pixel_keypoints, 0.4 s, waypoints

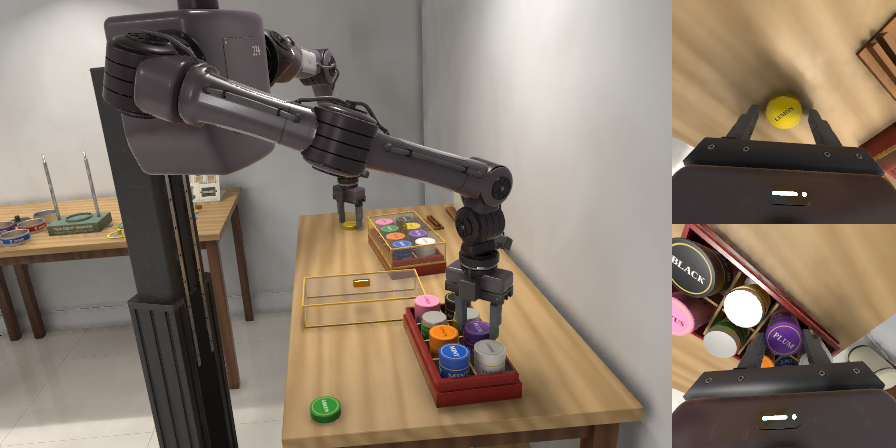R 264 194 993, 7 94 33, 76 16 -63, 53. L 49 -9 1792, 7 94 33, 67 20 -71, 72. Base. Camera 613, -7 -94 -33

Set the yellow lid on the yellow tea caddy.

R641566501619645505662665496 L511447502519500509508495495 B500500500
